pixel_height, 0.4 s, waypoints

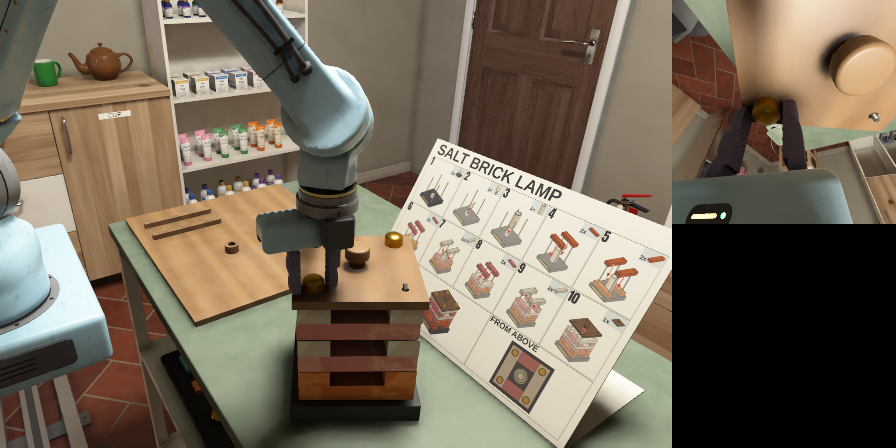R -5 337 516, 0 100 0, 94 0 35, 34. Base. Camera 544, 1 46 89, 100 -2 0

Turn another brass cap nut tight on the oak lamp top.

R317271207500394501500 B500500500
